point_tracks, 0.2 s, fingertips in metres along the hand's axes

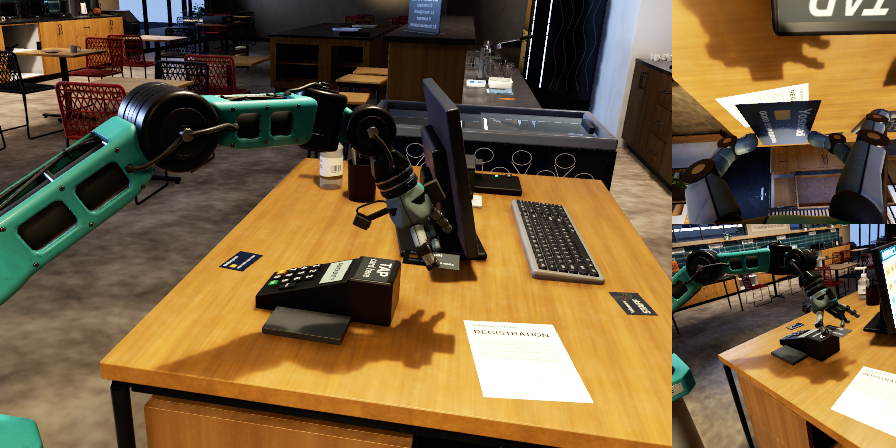R 157 54 956, 48 85 23, 19 -35 92, 47, tips 0 -33 108, 19 84 111, 0 29 109, -19 87 107. Camera 517, 2 -93 -36
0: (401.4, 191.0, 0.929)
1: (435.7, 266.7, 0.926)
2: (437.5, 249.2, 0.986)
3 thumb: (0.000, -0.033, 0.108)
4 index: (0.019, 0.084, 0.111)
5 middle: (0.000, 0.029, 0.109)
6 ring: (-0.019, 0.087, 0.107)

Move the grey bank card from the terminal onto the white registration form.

0: (431.2, 213.2, 0.902)
1: (467.8, 287.3, 0.912)
2: (465.7, 271.3, 0.959)
3 thumb: (0.000, -0.022, 0.105)
4 index: (0.019, 0.087, 0.107)
5 middle: (0.000, 0.011, 0.103)
